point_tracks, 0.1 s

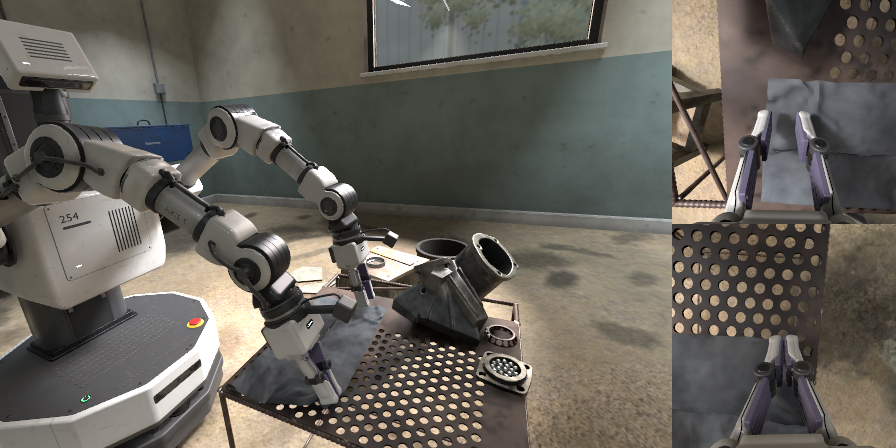R -11 246 478, 43 89 13, -34 29 -89, 1. L 64 160 715, 28 94 18, -41 29 -86, 25. Camera 814, -6 -95 -30
0: (290.8, 320.6, 0.462)
1: (330.0, 384.4, 0.488)
2: (324.8, 395.4, 0.469)
10: (349.3, 244.7, 0.694)
11: (360.6, 300.2, 0.696)
12: (367.4, 290.5, 0.734)

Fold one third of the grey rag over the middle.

0: (290.9, 320.8, 0.462)
1: (329.9, 385.0, 0.487)
2: (325.1, 395.2, 0.469)
10: (352.7, 250.0, 0.690)
11: (371.4, 304.9, 0.683)
12: (378.1, 294.8, 0.721)
